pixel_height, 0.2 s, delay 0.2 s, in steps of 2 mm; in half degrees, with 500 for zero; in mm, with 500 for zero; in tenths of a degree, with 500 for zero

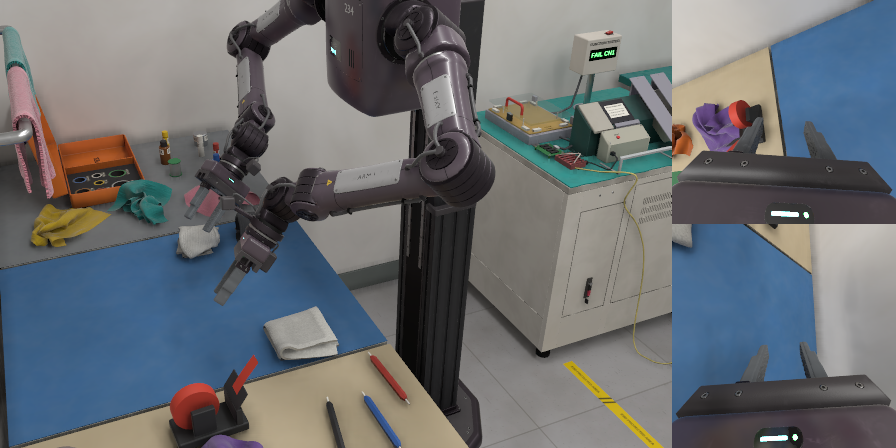R -297 794 1386, -50 61 -61, -59 -76 -28, 44. L -213 792 1114, -58 72 -39, -15 37 92, 58. Base. Camera 1744, 0 50 86, 100 1 0

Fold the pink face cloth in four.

R181216488490499519507 L200283485469511510500 B500500500
